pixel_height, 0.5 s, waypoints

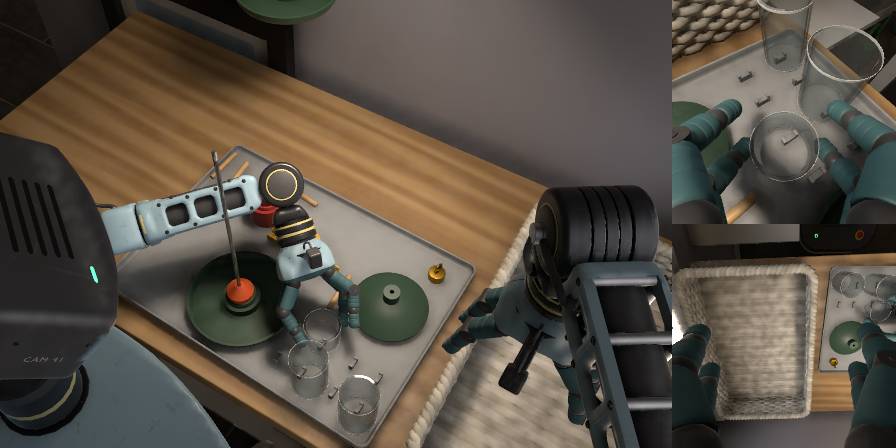R 190 622 286, 0 100 0, -84 0 54, 112, tips 19 -66 131, 19 66 131, -19 66 131, -19 -66 131. L -4 921 478, 30 62 -73, -93 0 -38, 66, tips 19 42 131, 19 -41 131, -19 -33 132, -19 34 132. Base. Camera 970, 1 81 59, 100 -1 0

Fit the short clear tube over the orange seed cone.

L323297128500497500501t500500500i500500500m500514497r500486498 B500500500
